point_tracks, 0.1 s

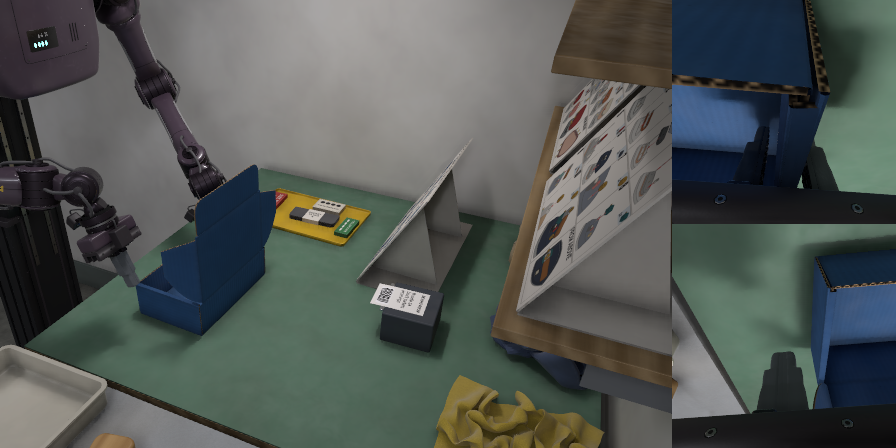R -412 113 1143, 33 89 32, 42 -45 79, 0. L -234 88 1413, 37 88 29, 42 -44 79, 26. Base. Camera 823, 4 -86 -50
0: (103.1, 226.5, 1.104)
1: (127.3, 281.7, 1.135)
2: (134.3, 276.5, 1.151)
10: (220.7, 215.6, 1.378)
11: (246.3, 253.9, 1.431)
12: (236.1, 262.9, 1.395)
base: (0.000, 0.000, 0.000)

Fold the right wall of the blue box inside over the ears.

0: (103.1, 226.7, 1.104)
1: (127.4, 281.9, 1.135)
2: (134.3, 276.7, 1.151)
10: (220.2, 216.1, 1.380)
11: (246.1, 254.2, 1.433)
12: (235.9, 263.2, 1.396)
